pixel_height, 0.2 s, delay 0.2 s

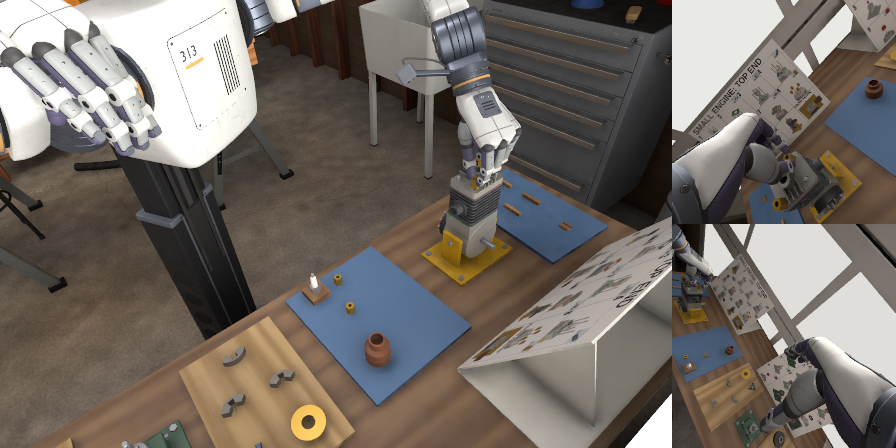R -240 173 363, 0 100 0, 91 0 -41, 96, tips 15 -12 123, 21 106 124, 4 106 125, -13 107 122, -28 104 102. L 189 447 592, 0 100 1, -38 -1 93, 1, tips 15 -35 125, 16 -59 125, 7 -44 64, -10 -41 58, -21 -40 52. Base. Camera 668, -7 67 74, 99 10 0

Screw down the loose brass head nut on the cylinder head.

R098120495 L477175221499525501499t501485495i502513495m500500499r499499499l500498498 B500500500
